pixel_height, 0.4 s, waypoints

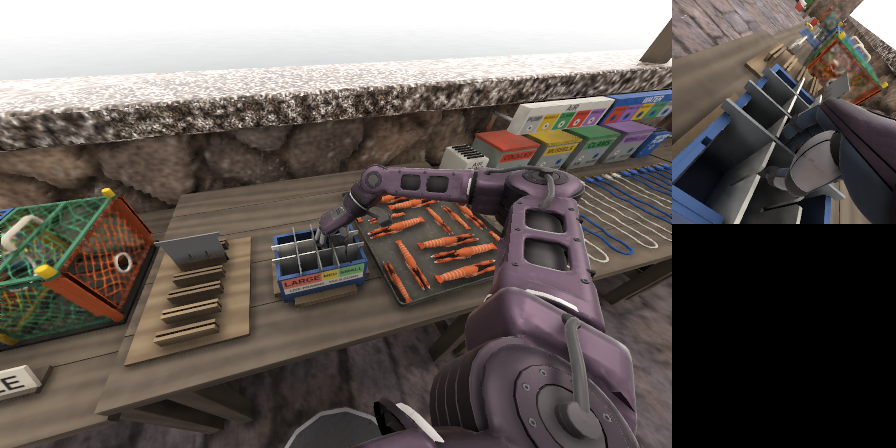R -11 440 372, -7 100 -3, -96 -7 -26, 16, tips 13 25 104, 20 54 105, 5 54 105, -9 35 53, -19 33 47. Base. Head -31 44. Camera 529, 0 69 72, 100 0 0

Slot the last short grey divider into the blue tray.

R331243098500500500501t500500500i500501500m500501500r500500502l501500502 B500500500
